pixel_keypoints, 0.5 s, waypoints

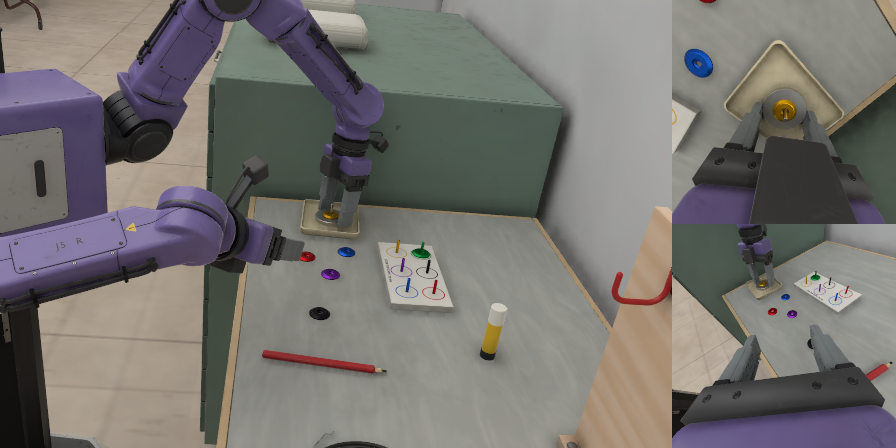R -91 24 972, 35 10 93, 88 29 -37, 71. L -1 -23 1337, -19 90 39, -54 -43 72, 59. Camera 1451, 11 -89 -45

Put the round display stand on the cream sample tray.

R392513500 L511393500486466504512496496
